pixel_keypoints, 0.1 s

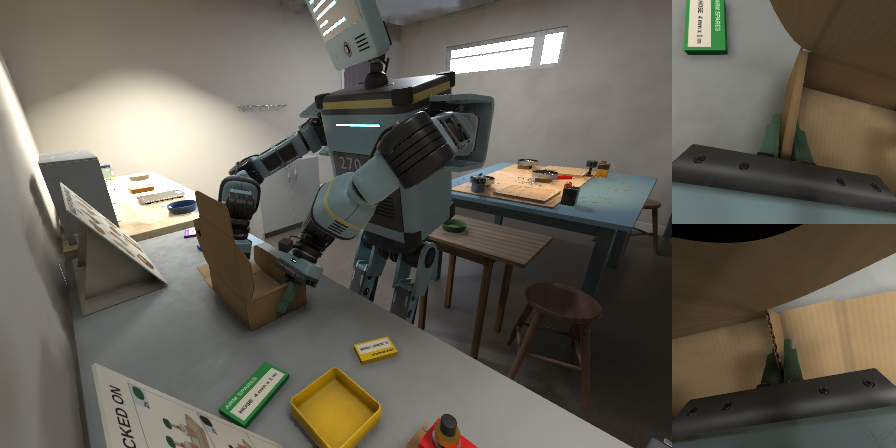R -299 153 856, -19 97 17, -65 -25 72, 3. L -131 188 709, -45 89 -9, -66 -26 70, 12. Base. Camera 455, -4 -93 -36

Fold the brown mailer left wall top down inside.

R399526507397590505392583511 L468563517438624514448637501 B500500500
